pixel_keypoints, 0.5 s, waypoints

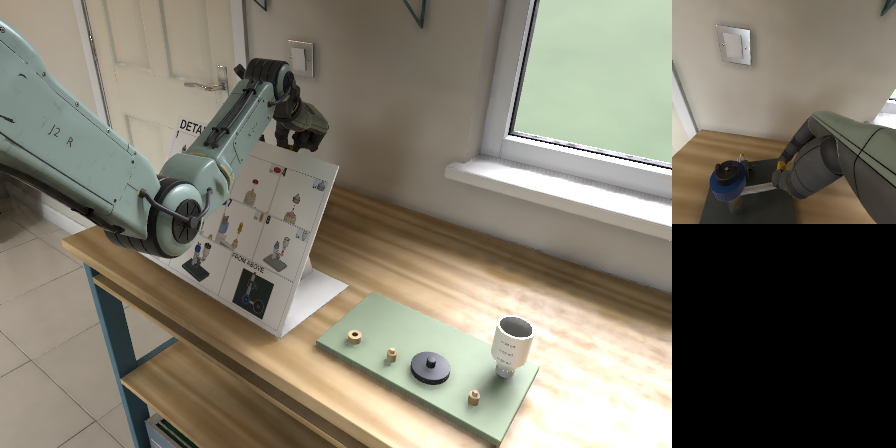R -100 -168 1089, -29 59 75, 76 -34 56, 0, tips 20 42 148, 22 69 150, 8 54 76, -13 52 67. Camera 565, 2 -87 -49

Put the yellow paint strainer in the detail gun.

R467331504452393506457390502t501511497i502489496m500500500r500500500
